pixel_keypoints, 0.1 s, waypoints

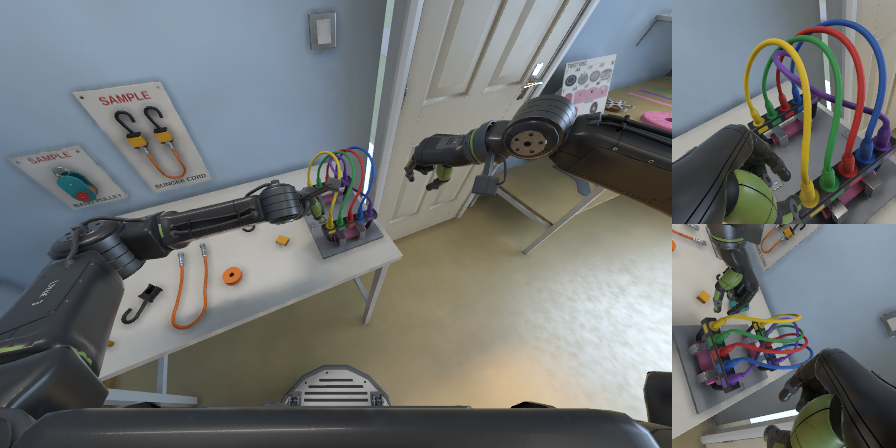R 194 -97 512, 7 38 92, -83 -49 26, 16, tips 15 25 124, 15 69 125, 6 43 74, -10 40 66, -21 39 59. L -38 -22 627, 37 52 77, 20 77 -61, 7, tips 15 -31 124, 15 -63 125, 6 -43 74, -10 -40 66, -21 -39 60. Base. Head 0 50. Camera 1393, 0 -64 -77

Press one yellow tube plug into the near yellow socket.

R602380499592441497575429501t500499500i500500500m501500499r500500500l500500500 L470447508491494501489480510t499505501i499497501m500500500r500500500l500500500 B500500499 E501500
